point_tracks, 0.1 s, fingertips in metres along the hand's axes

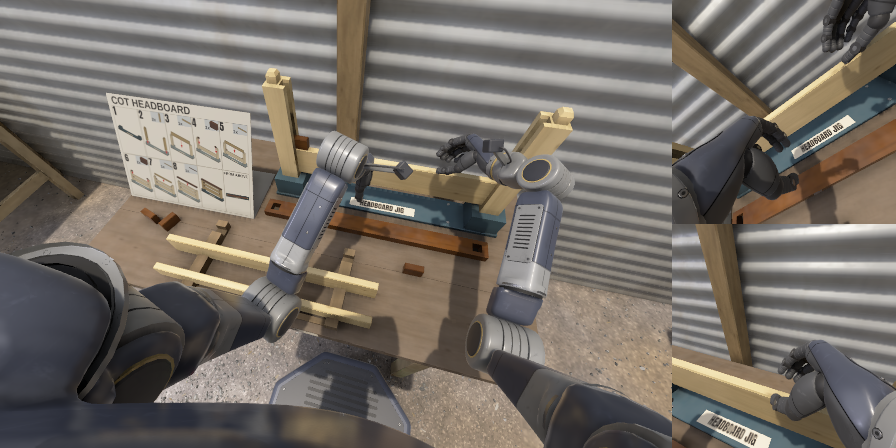R 265 -155 671, -56 16 81, 23 -91 34, 31, tips 15 24 124, 21 70 125, 4 70 125, -12 70 122, -27 72 109. L 66 -87 669, 6 54 84, -25 82 -51, 40, tips 14 -19 124, 24 -74 125, 7 -74 125, -10 -40 66, -22 -39 60. Base. Camera 1379, 0 -55 -84
0: (490.6, 141.4, 0.573)
1: (440.1, 169.6, 0.662)
2: (442.1, 152.6, 0.680)
3 thumb: (0.015, 0.024, 0.124)
4 index: (0.021, 0.070, 0.125)
5 middle: (0.004, 0.070, 0.125)
6 ring: (-0.012, 0.070, 0.122)
7 little: (-0.027, 0.072, 0.109)
10: (362.8, 151.1, 0.569)
11: (358.8, 197.3, 0.654)
12: (363.7, 179.1, 0.685)
13 thumb: (0.014, -0.019, 0.124)
14 index: (0.024, -0.074, 0.125)
15 middle: (0.007, -0.074, 0.125)
16 ring: (-0.010, -0.040, 0.066)
17 little: (-0.022, -0.039, 0.060)
base: (0.000, 0.000, 0.000)

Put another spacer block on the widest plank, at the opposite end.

0: (490.4, 141.3, 0.573)
1: (440.1, 169.6, 0.663)
2: (442.0, 152.6, 0.680)
10: (366.1, 169.4, 0.574)
11: (370.1, 214.0, 0.654)
12: (374.3, 195.0, 0.685)
15 middle: (0.006, -0.074, 0.125)
17 little: (-0.021, -0.039, 0.060)
